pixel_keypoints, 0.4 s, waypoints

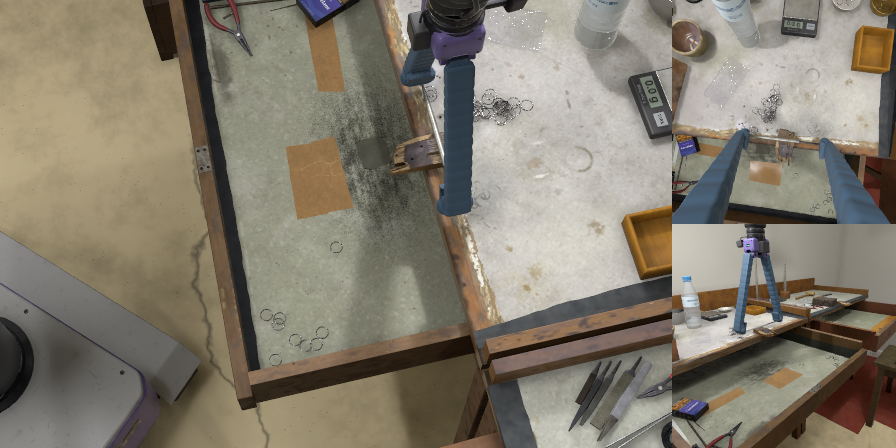R 138 -119 1547, 1 40 92, 22 89 -39, 179. Camera 2215, -3 -40 -92

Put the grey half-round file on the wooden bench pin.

R603309505581286504616466505
